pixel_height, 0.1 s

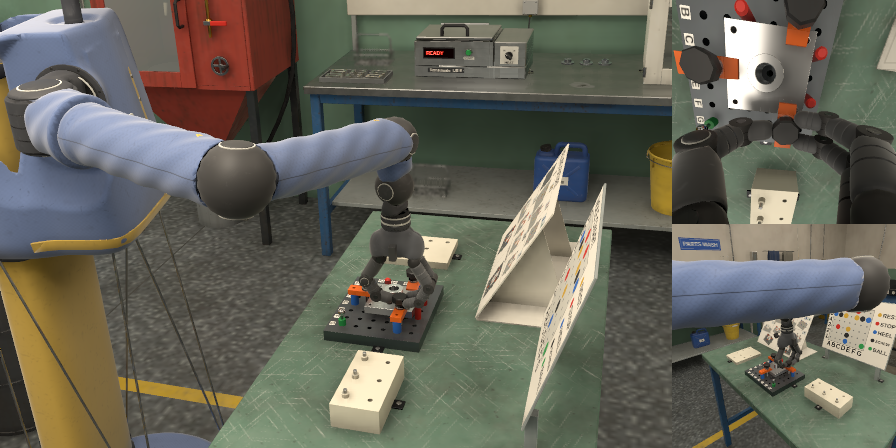R 80 870 1485, 1 100 -1, 97 -1 -26, 22, tips 0 -23 158, 15 21 160, -15 21 160. Base. Camera 945, -3 42 91, 100 6 0

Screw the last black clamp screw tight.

R398302076500508500501t500499500i500501500m500501500
